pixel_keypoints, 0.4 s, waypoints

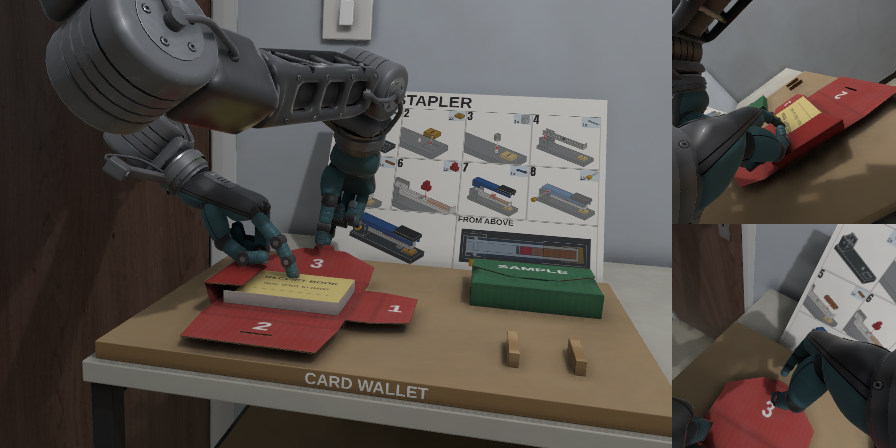R -15 18 916, -29 96 0, 15 4 99, 16, tips 15 25 124, 15 68 125, 6 44 75, -10 41 66. L -108 64 828, 19 97 13, -95 15 26, 0, tips 32 -78 95, 29 -110 121, 5 -40 63, -10 -38 59. Base. Camera 276, 4 -98 -21

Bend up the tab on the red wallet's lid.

R513424521486544506489549501t501500500i500500500m500500499r500500500 L391446504401588508416586509t500500500i496521505m500500500r500500500 B500500500
